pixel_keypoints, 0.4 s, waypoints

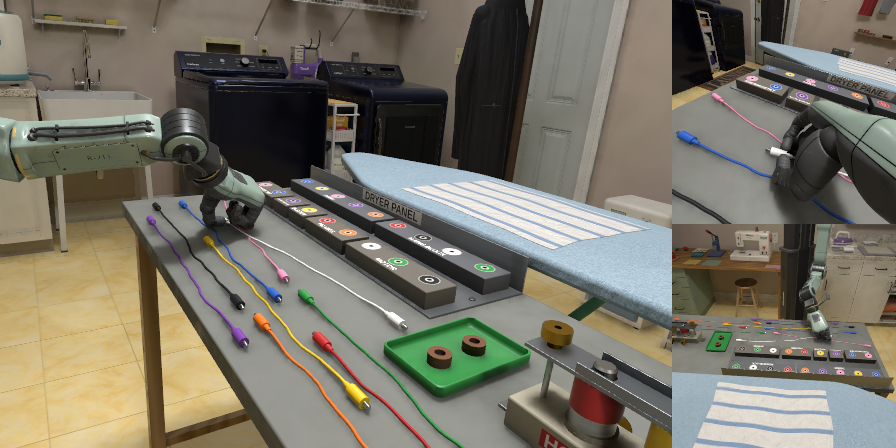R -217 5 1014, -30 74 60, 81 -14 58, 0, tips 23 42 128, 26 67 130, 8 54 76, -13 51 68. Base. Camera 329, 6 -95 -31

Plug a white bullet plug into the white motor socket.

R402423497386495497396494497t501516492i501485491m500499501r500499500 B500500501
